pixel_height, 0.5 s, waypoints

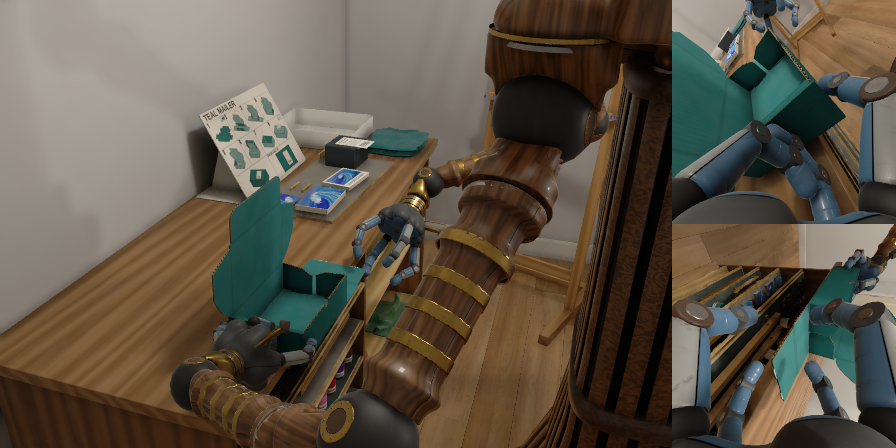R 96 781 1393, -50 47 -73, -77 -63 12, 90, tips 0 -55 178, 55 0 179, 0 55 179, -55 0 179. L -117 759 1069, 37 31 88, 92 0 -39, 154, tips 0 67 181, -28 0 107, 0 -107 176, 15 0 138. Base. Camera 803, 0 43 90, 100 0 0

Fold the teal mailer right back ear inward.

R373267023499501500501t500500500i500500500m500500500r500500500 L277336044500500500486t500488498i502500507m500517504r507500487 B500500500
